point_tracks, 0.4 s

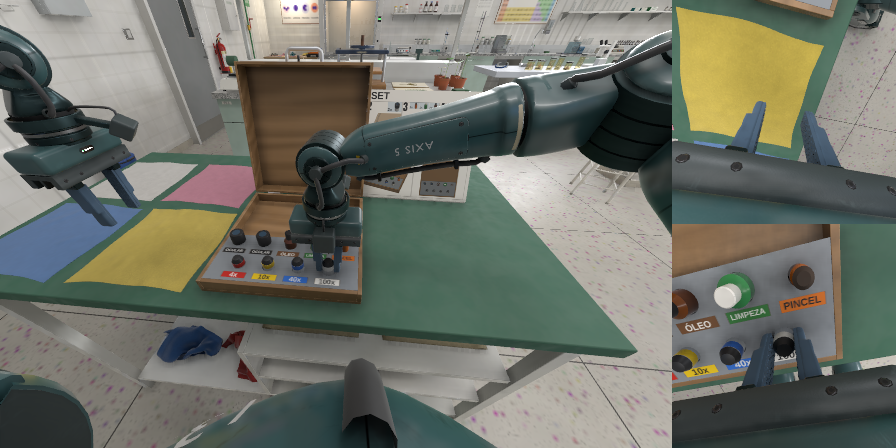R -15 76 425, 0 77 64, 100 5 -6, 22. L -371 -25 383, 0 76 65, -11 64 -76, 41. Base. Head 6 40. Camera 1182, 0 -77 -64
0: (325.4, 212.6, 0.348)
1: (316.3, 262.3, 0.427)
2: (338.4, 263.7, 0.424)
10: (62.7, 137.8, 0.305)
11: (101.9, 219.9, 0.360)
12: (132.1, 198.5, 0.406)
base: (0.000, 0.000, 0.000)
head: (0.098, 0.700)

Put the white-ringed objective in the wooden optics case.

0: (325.4, 213.1, 0.349)
1: (312.1, 262.3, 0.428)
2: (342.6, 264.3, 0.424)
10: (62.6, 137.9, 0.305)
11: (101.8, 220.0, 0.360)
12: (132.0, 198.7, 0.406)
